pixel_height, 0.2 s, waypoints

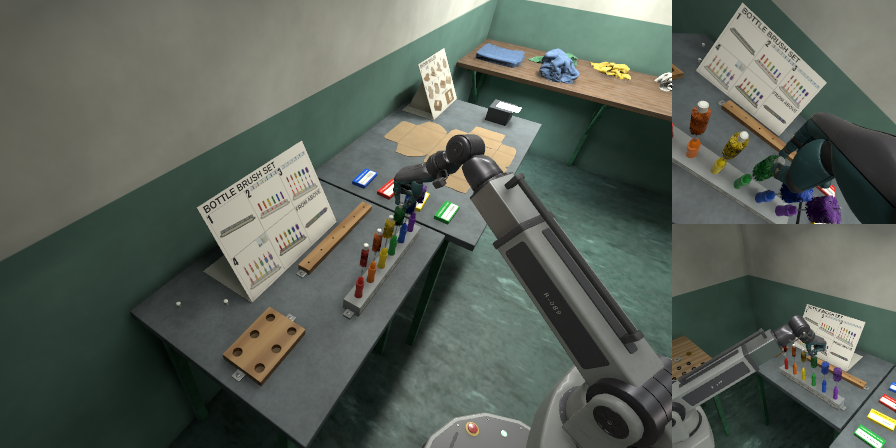R 222 637 813, 1 100 -1, -83 1 56, 0, tips 16 41 122, 15 65 123, 6 37 86, -9 31 77, -18 32 69. Base. Camera 874, 4 66 75, 100 -6 0

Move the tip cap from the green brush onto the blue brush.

R403202238t501510496i501491498m500498497r500499496l502499496 B500500500
